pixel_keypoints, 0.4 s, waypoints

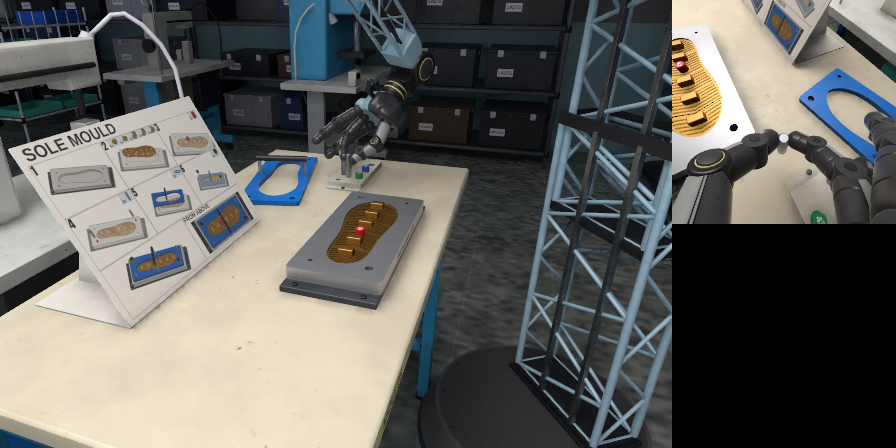R 35 -167 1194, -56 81 -15, -64 -32 69, 7, tips 0 -17 175, 30 99 175, 0 14 177, -30 99 175. Camera 454, 0 -91 -42

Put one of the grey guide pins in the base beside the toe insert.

R553350439527413438522410435t500515493i500495502m500477489r500500500
